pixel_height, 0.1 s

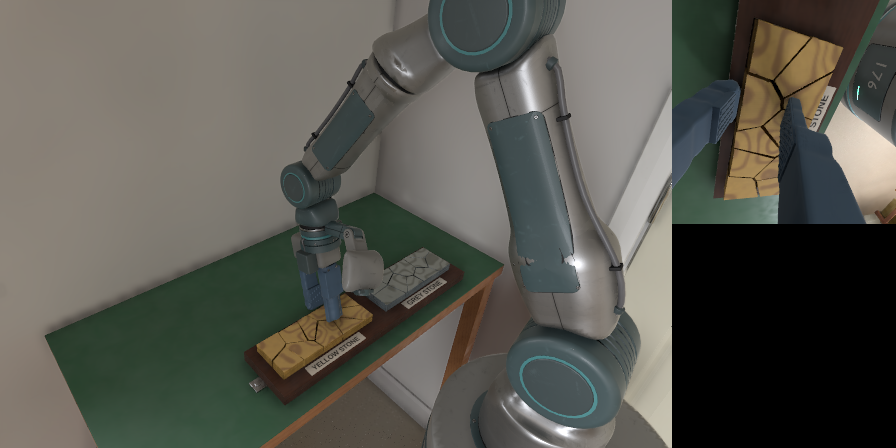R 22 588 595, 18 96 -22, 64 -28 -72, 41. Base. Camera 643, 3 55 83, 100 -5 0

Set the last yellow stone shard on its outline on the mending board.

R331300085500500500529 B500500500
